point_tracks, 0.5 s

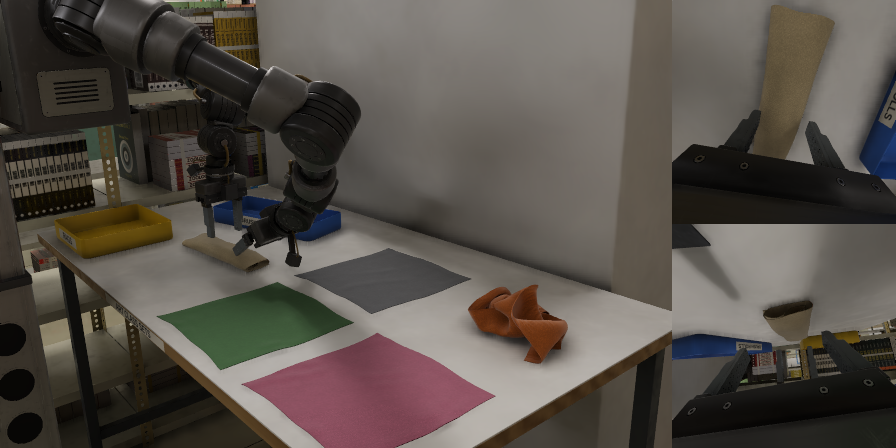R -168 40 1455, -48 35 81, -77 29 -58, 101. L -261 11 1550, 4 96 29, 74 -22 63, 64. Base. Camera 514, -4 -96 -29
0: (280.9, 222.2, 1.358)
1: (280.8, 233.1, 1.489)
2: (235.0, 249.7, 1.420)
10: (219.3, 177.6, 1.516)
11: (238.6, 223.7, 1.577)
12: (208.3, 231.7, 1.524)
base: (0.000, 0.000, 0.000)

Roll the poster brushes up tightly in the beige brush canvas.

0: (280.8, 222.2, 1.358)
1: (280.8, 233.1, 1.490)
2: (235.0, 249.7, 1.420)
10: (219.5, 186.3, 1.519)
11: (243.1, 230.8, 1.588)
12: (203.9, 241.5, 1.520)
